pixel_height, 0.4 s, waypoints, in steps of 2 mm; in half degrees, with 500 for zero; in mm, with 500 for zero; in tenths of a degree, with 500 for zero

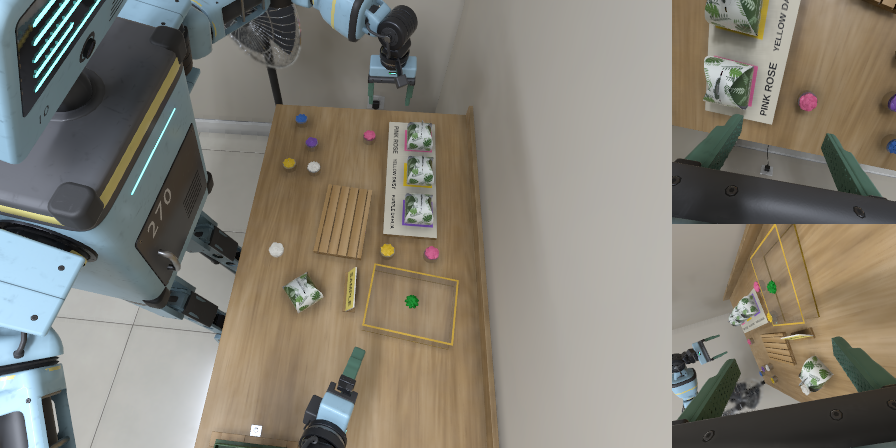R 5 748 87, 32 57 75, -21 82 -53, 100. L 119 768 784, 0 100 -1, -99 1 10, 86. Base. Camera 1735, -3 88 47, 100 3 0

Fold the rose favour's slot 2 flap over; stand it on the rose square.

done
